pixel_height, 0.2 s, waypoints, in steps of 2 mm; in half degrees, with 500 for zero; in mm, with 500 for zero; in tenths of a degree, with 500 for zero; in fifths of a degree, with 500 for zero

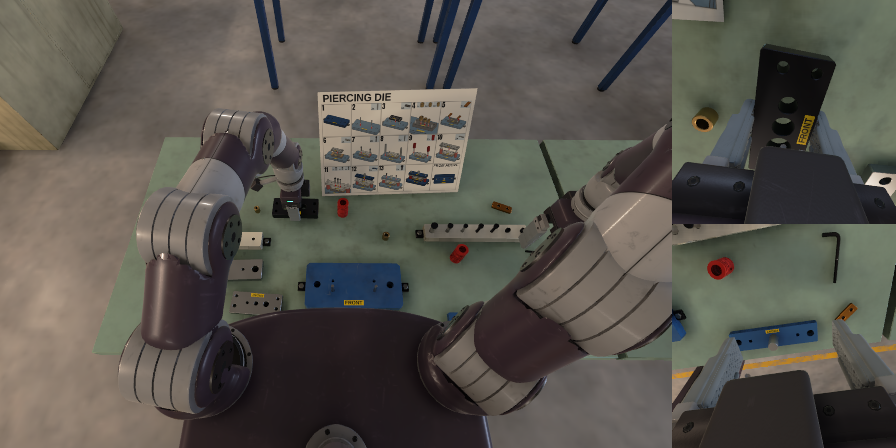R 444 620 301, 0 100 0, 100 0 1, 94. L -115 812 499, 0 100 0, -2 0 -100, 56. Base. Head -1 61. Camera 1718, 0 88 48, 100 0 0

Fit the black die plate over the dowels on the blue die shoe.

R550240550500500500500 L302210471500500500490 B500500500 E500500
